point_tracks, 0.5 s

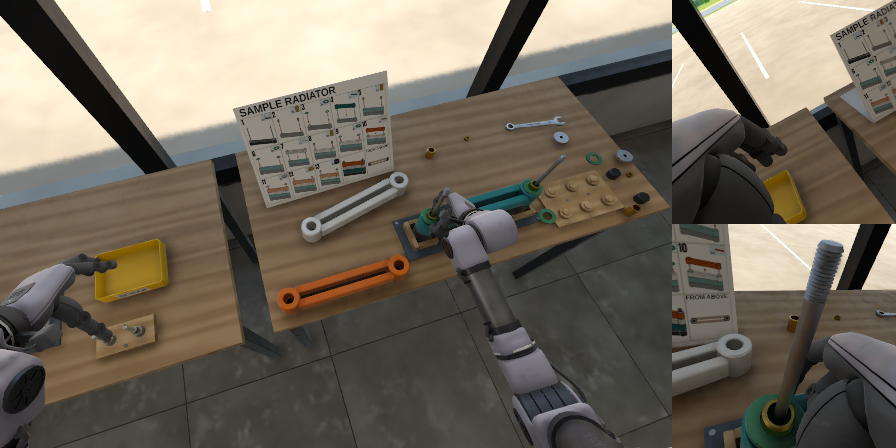R 252 -15 848, -39 32 86, 35 -82 46, 27, tips 15 18 109, 23 75 110, 5 45 63, -12 43 55, -28 40 51. L -382 124 538, 19 37 91, 30 86 -42, 96, tips 15 12 123, 26 -105 124, 5 -106 125, -16 -106 122, -40 -102 103. Base. Head -17 64. Camera 874, 0 -44 -90
0: (465.8, 199.6, 0.745)
1: (429.9, 224.5, 0.838)
2: (433.6, 210.0, 0.859)
3: (0.015, 0.018, 0.109)
4: (0.023, 0.075, 0.110)
5: (0.005, 0.045, 0.063)
6: (-0.012, 0.043, 0.055)
7: (-0.028, 0.040, 0.051)
10: (27.5, 282.7, 0.429)
11: (103.5, 332.9, 0.514)
12: (103.4, 265.7, 0.562)
13: (0.015, 0.012, 0.123)
14: (0.026, -0.105, 0.124)
15: (0.005, -0.106, 0.125)
16: (-0.016, -0.106, 0.122)
17: (-0.040, -0.102, 0.103)
base: (0.000, 0.000, 0.000)
head: (-0.300, 1.120)

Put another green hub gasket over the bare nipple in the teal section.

0: (467.6, 198.0, 0.738)
1: (430.9, 224.0, 0.830)
2: (435.0, 208.3, 0.853)
3: (0.015, 0.015, 0.109)
4: (0.024, 0.078, 0.110)
10: (27.4, 282.8, 0.429)
11: (103.4, 333.0, 0.514)
12: (103.3, 265.7, 0.562)
head: (-0.298, 1.120)
